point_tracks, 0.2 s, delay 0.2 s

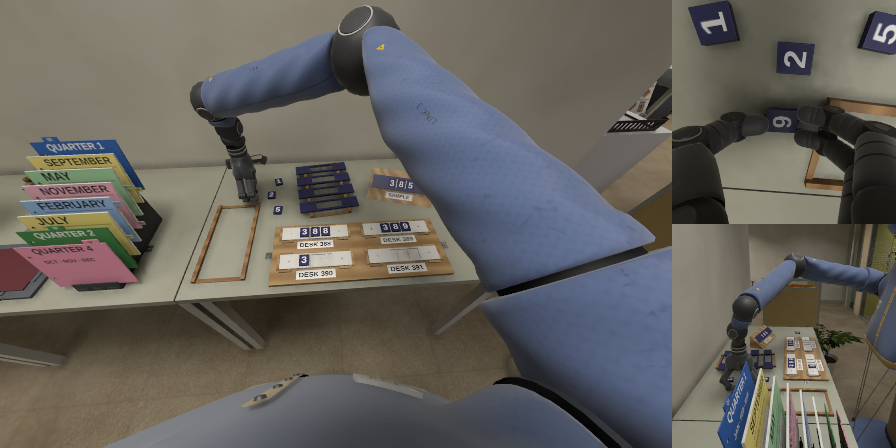R -321 -118 869, -1 65 76, 13 76 -64, 29, tips 0 -29 158, 15 23 160, -15 23 160. Base. Head 1 50. Camera 605, 0 -64 -77
0: (242.7, 166.6, 0.777)
1: (252.8, 188.3, 0.884)
2: (251.5, 196.8, 0.853)
3: (0.000, -0.029, 0.158)
4: (0.015, 0.023, 0.160)
5: (-0.015, 0.023, 0.160)
base: (0.000, 0.000, 0.000)
head: (0.011, 0.866)

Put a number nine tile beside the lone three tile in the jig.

0: (248.4, 166.2, 0.720)
1: (258.4, 190.9, 0.822)
2: (257.4, 197.3, 0.800)
3: (0.000, -0.023, 0.157)
4: (0.015, 0.020, 0.158)
5: (-0.015, 0.017, 0.159)
